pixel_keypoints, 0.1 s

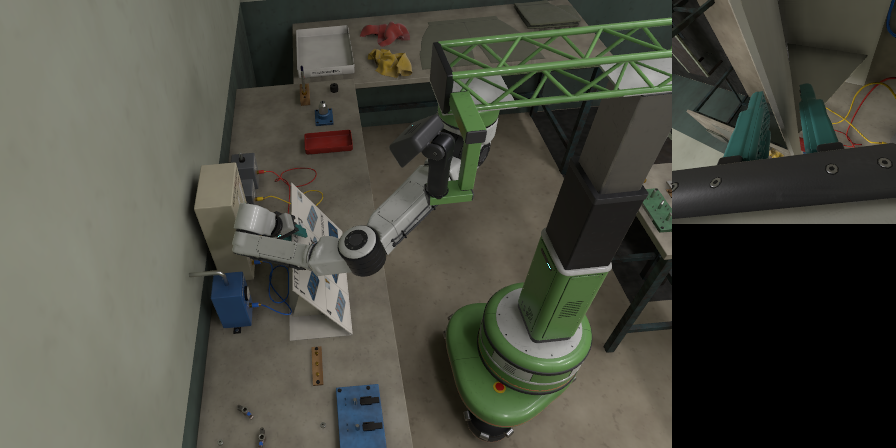R -114 34 1549, 49 22 85, -83 42 37, 30. Base. Camera 2252, -6 -67 -74

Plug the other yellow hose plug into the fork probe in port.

R434501489465508490451519490 B500500500
